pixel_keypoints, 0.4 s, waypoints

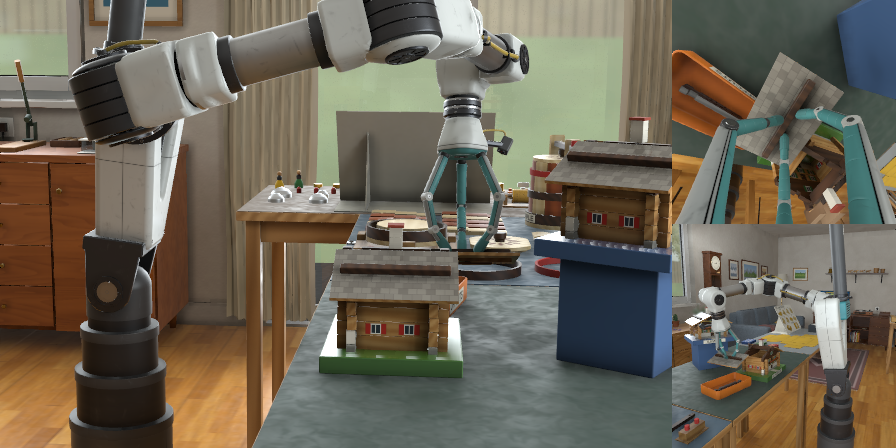R 196 37 1650, -2 99 -12, -9 -12 -99, 27, tips 0 -7 199, 23 14 199, -22 14 199. Base. Camera 425, 1 -99 -16

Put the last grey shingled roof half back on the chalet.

R574402470573519455573511464t500508497i498495499m503494499 B500500500
